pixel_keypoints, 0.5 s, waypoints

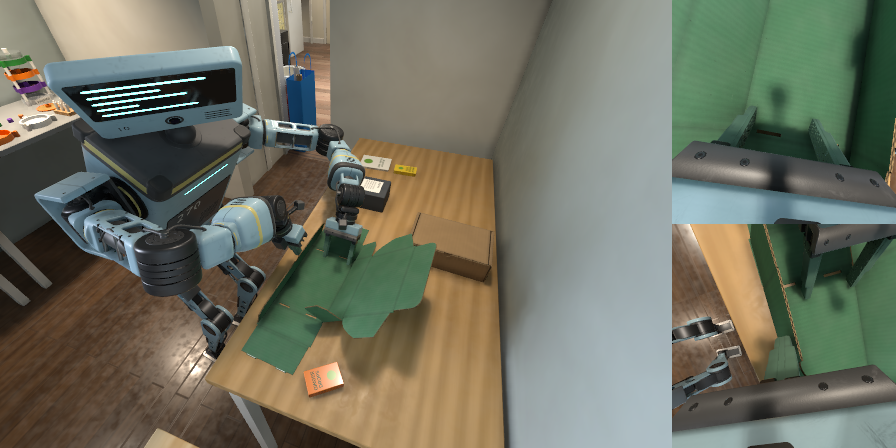R -120 84 969, 27 59 76, 88 17 -44, 0. L 5 108 1018, -20 95 25, -91 -27 30, 73. Base. Camera 780, 1 -74 -67

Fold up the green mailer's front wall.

R454512492464543496470546497 L507502511486546514514560510 B500500500
